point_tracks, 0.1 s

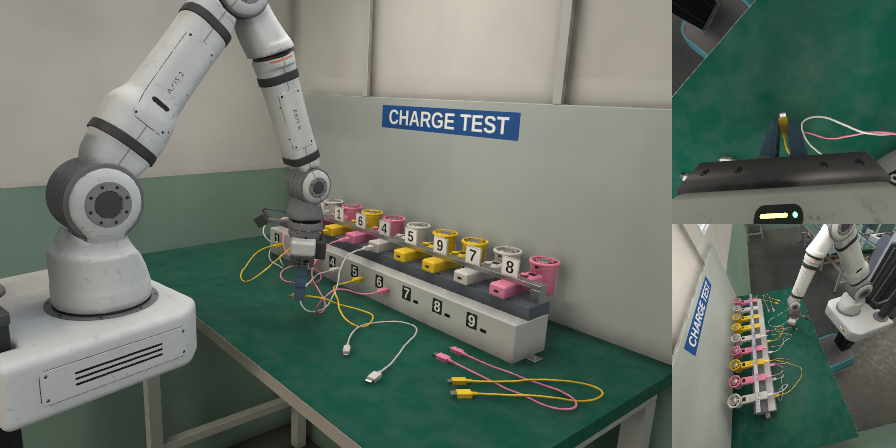R -73 139 1150, -9 97 23, -2 -24 97, 11. Base. Camera 472, 2 -97 -23
0: (303.2, 234.4, 1.122)
1: (298.6, 294.1, 1.135)
2: (299.2, 288.7, 1.165)
base: (0.000, 0.000, 0.000)

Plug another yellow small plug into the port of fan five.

0: (313.3, 230.3, 1.128)
1: (307.5, 288.4, 1.149)
2: (310.4, 285.2, 1.167)
